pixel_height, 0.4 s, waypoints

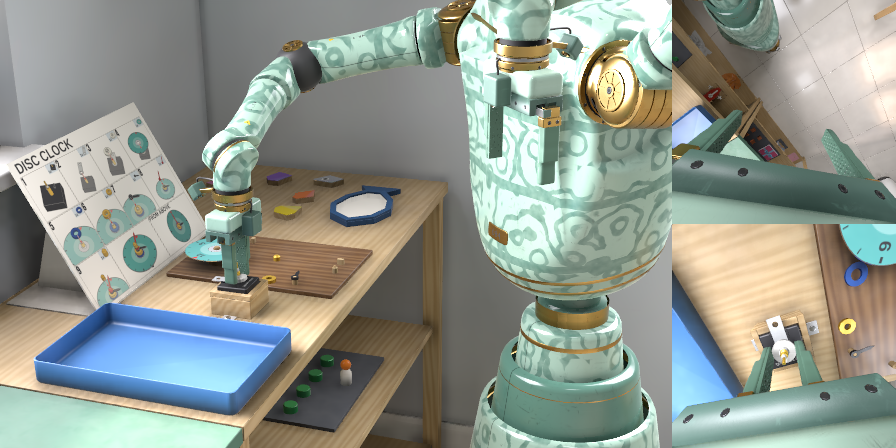R -190 757 1766, -1 100 0, 43 0 90, 30. L 217 431 1335, 0 100 0, 40 0 -92, 110. Base. Camera 825, -1 36 93, 100 3 0

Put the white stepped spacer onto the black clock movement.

R236272067500500500510 L518160394 B500500500
